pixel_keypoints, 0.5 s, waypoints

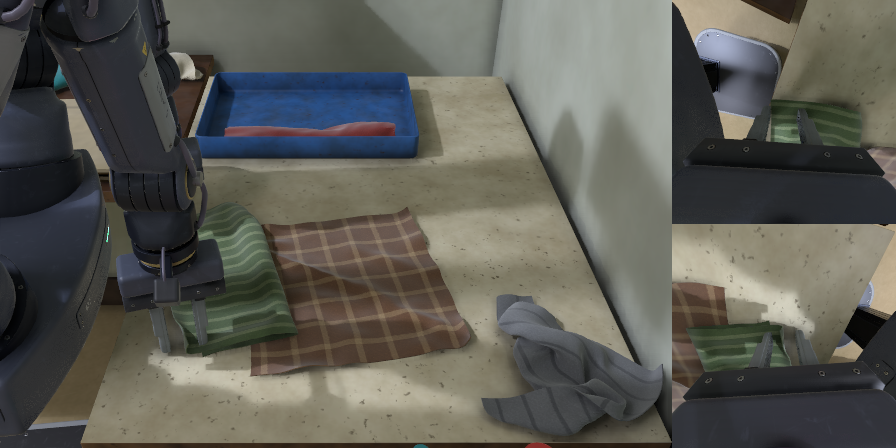R -183 134 828, 0 81 59, -95 18 -24, 32. L -245 -6 1024, 0 81 59, 96 -17 23, 38. Base. Camera 611, 0 -81 -59

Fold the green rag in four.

R333549500371659501323674499 L323388501351488500318497501
